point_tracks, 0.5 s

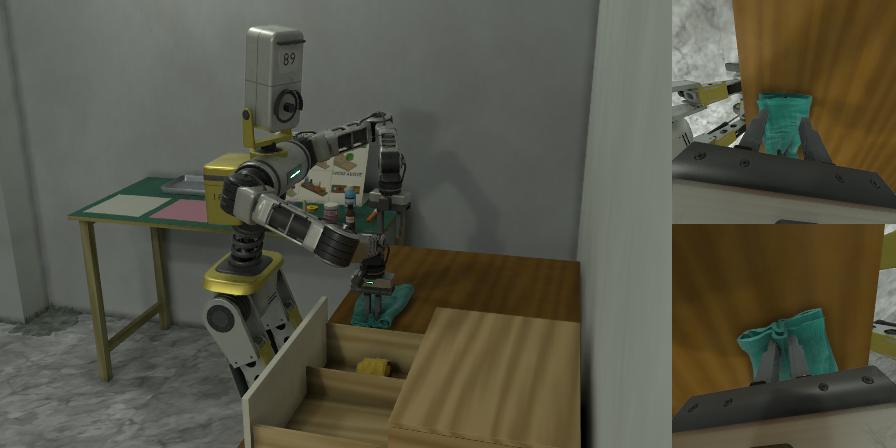R 101 248 2022, 2 95 32, -96 -7 29, 14. L 157 23 2170, 2 95 32, 89 13 -44, 44. Base. Camera 1679, -2 -95 -32
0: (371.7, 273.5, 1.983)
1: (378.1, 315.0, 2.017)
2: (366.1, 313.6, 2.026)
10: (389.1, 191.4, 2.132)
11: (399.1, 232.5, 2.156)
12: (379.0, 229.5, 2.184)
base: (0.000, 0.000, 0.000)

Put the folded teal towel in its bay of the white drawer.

0: (371.2, 275.7, 1.983)
1: (376.0, 317.2, 2.018)
2: (366.8, 316.1, 2.025)
10: (389.3, 191.4, 2.132)
11: (399.3, 232.5, 2.156)
12: (379.2, 229.6, 2.184)
